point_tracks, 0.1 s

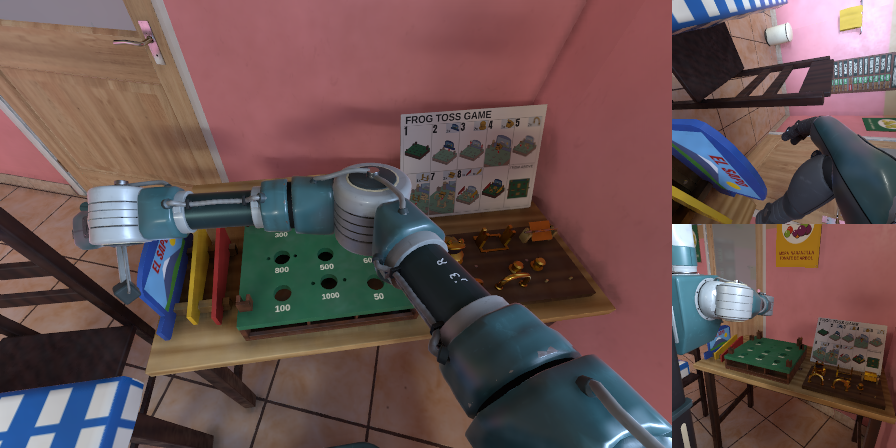R -394 21 570, -9 3 100, -99 10 -9, 94, tips 15 -8 124, 23 98 125, 6 102 125, -10 40 66, -21 38 60. Base. Head -8 50. Camera 670, 0 -64 -77
0: (80.5, 235.0, 0.450)
1: (159.4, 231.1, 0.575)
2: (96.7, 237.5, 0.565)
3: (0.015, -0.008, 0.124)
4: (0.023, 0.098, 0.125)
5: (0.006, 0.102, 0.125)
6: (-0.010, 0.040, 0.066)
7: (-0.021, 0.038, 0.060)
base: (0.000, 0.000, 0.000)
head: (-0.139, 0.872)

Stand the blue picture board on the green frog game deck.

0: (97.0, 241.5, 0.478)
1: (166.5, 236.4, 0.602)
2: (111.5, 242.3, 0.593)
3: (0.015, -0.002, 0.124)
4: (0.024, 0.093, 0.125)
5: (0.006, 0.097, 0.125)
